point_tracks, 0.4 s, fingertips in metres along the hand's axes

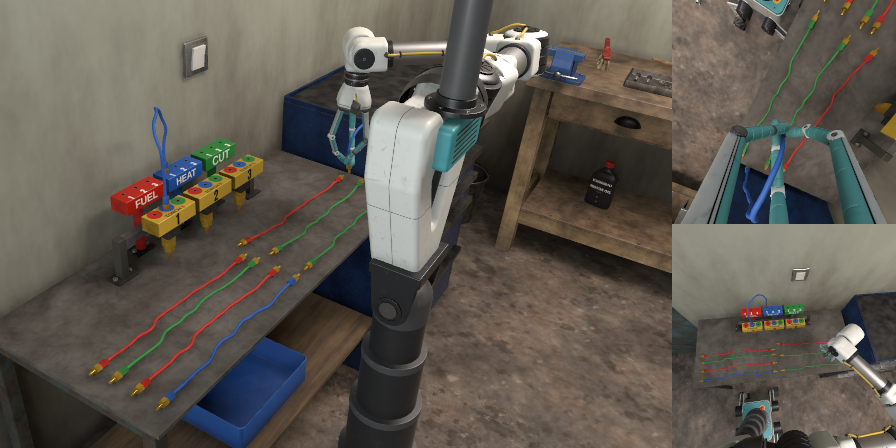R 29 -160 1668, -9 86 50, -86 -32 39, 9, tips 0 5 198, -5 12 197, -1 -14 198. Base. Camera 929, 8 -84 -53
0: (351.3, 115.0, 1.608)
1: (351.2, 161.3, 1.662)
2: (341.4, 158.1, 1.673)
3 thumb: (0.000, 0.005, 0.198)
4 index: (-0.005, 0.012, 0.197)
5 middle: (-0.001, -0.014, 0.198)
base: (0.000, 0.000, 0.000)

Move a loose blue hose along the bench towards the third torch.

0: (336.6, 141.7, 1.592)
1: (335.8, 188.3, 1.643)
2: (325.1, 184.7, 1.654)
3 thumb: (0.000, -0.009, 0.199)
4 index: (0.004, 0.011, 0.200)
5 middle: (-0.015, 0.005, 0.200)
